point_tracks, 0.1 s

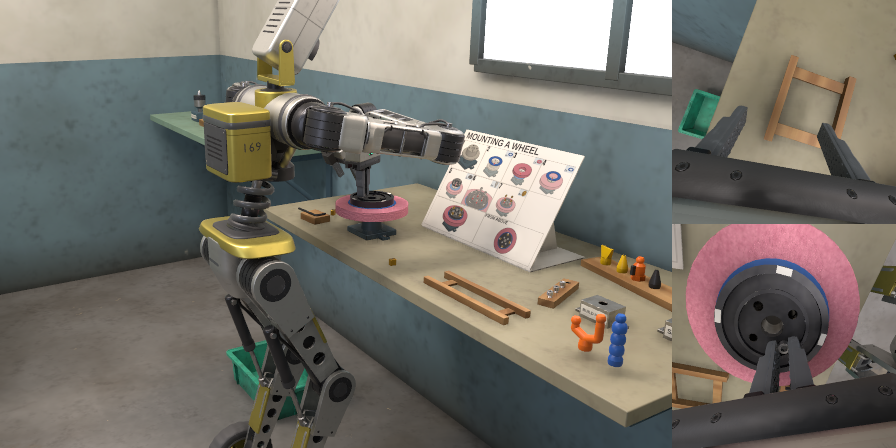R 74 -89 1941, 1 95 30, -54 26 -80, 12. L 41 -151 2216, 40 73 55, 60 24 -76, 82. Base. Camera 619, 0 -95 -30
0: (362.1, 147.1, 1.905)
1: (364.9, 189.1, 1.953)
2: (359.0, 191.6, 1.928)
10: (332.9, 144.0, 2.149)
11: (358.5, 177.8, 2.177)
12: (338.3, 171.4, 2.254)
base: (0.000, 0.000, 0.000)

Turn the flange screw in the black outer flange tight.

0: (361.7, 146.4, 1.903)
1: (363.9, 187.8, 1.958)
2: (359.2, 191.6, 1.921)
10: (332.9, 143.9, 2.149)
11: (358.5, 177.6, 2.176)
12: (338.4, 171.3, 2.254)
